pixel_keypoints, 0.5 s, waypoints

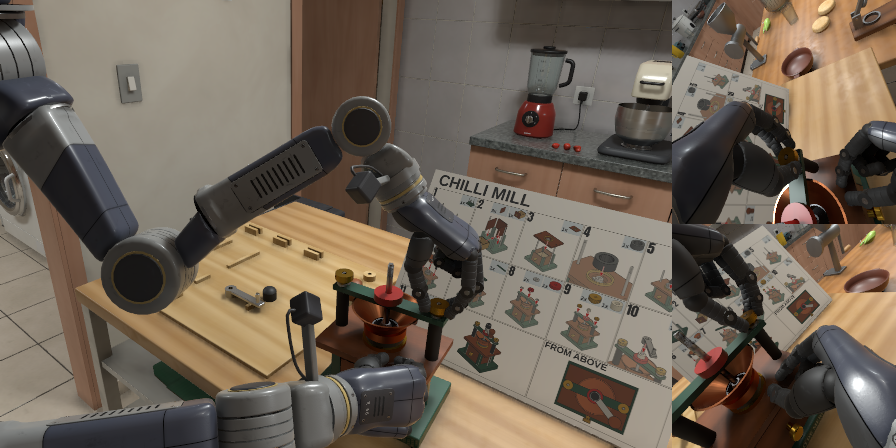R 72 175 614, 14 2 99, 99 9 -14, 0, tips 19 34 124, 17 55 124, 6 44 73, -10 40 64, -21 40 58. L 127 98 606, -3 92 40, -96 -13 23, 14, tips 19 -32 124, 24 -62 125, 5 -61 124, -10 -43 56, -22 -42 50. Base. Camera 1392, 3 -92 -40

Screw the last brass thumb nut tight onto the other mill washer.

R553759510545713509564716508t497499500i498505502m500500500r500500500l500500500 L613482499593613497611618501t499501500i500499500m501498500r500500500l500500500 B500500500
